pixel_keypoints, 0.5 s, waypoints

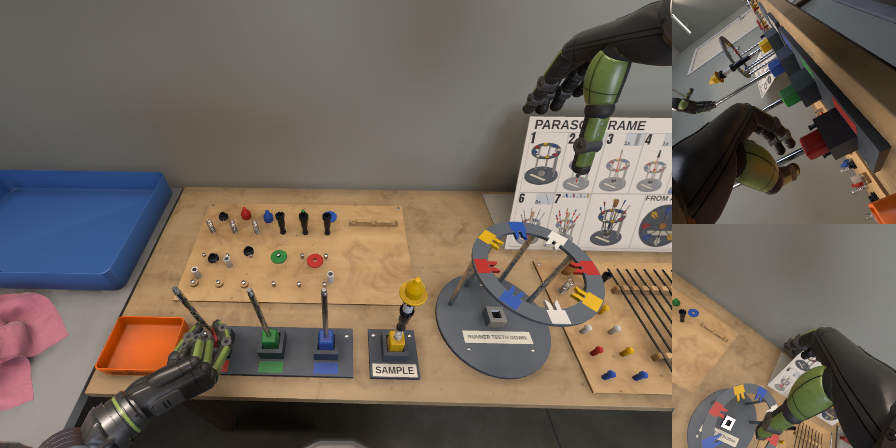R 252 -107 369, 0 66 75, 0 -75 66, 96, tips 15 -12 123, 21 106 124, 4 106 125, -13 107 122, -28 104 102. L -216 180 546, 3 -64 77, -100 -1 3, 18, tips 16 -28 124, 25 -62 126, 6 -61 125, -10 -41 58, -22 -40 53. Base. Head 0 49. Camera 619, 0 -66 -75

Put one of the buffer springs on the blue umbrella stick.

R789177500 L343772499359657499385659499t499500500i499496500m500496500r500501507l501500503 B500500500
